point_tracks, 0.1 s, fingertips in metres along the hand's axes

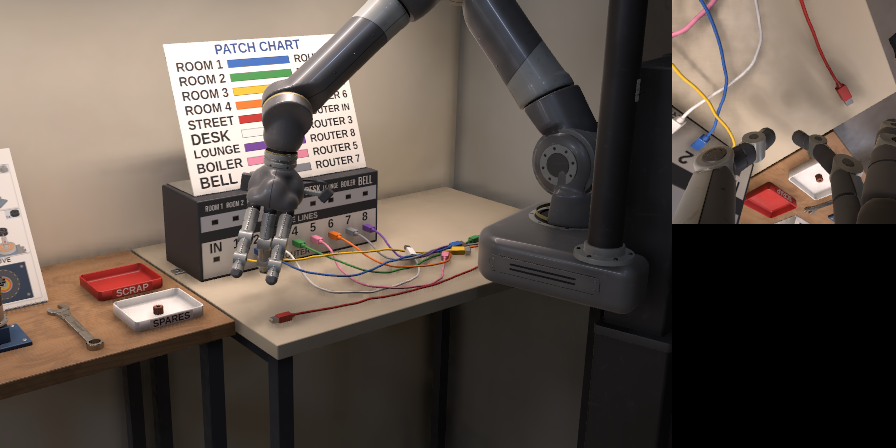R -127 62 1577, -15 94 29, -11 28 -95, 22, tips 0 -24 176, 30 123 159, 0 21 178, -30 125 157. Base. Camera 604, 0 -96 -29
0: (274.5, 194.7, 1.542)
1: (268.3, 253.3, 1.597)
2: (264.0, 260.4, 1.557)
3 thumb: (0.000, -0.024, 0.176)
4 index: (0.030, 0.123, 0.159)
5 middle: (0.000, 0.021, 0.178)
6 ring: (-0.030, 0.125, 0.157)
base: (0.000, 0.000, 0.000)

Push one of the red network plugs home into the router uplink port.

0: (279.6, 199.1, 1.514)
1: (271.8, 259.5, 1.566)
2: (273.7, 266.9, 1.526)
4 index: (0.030, 0.125, 0.157)
5 middle: (0.000, 0.022, 0.178)
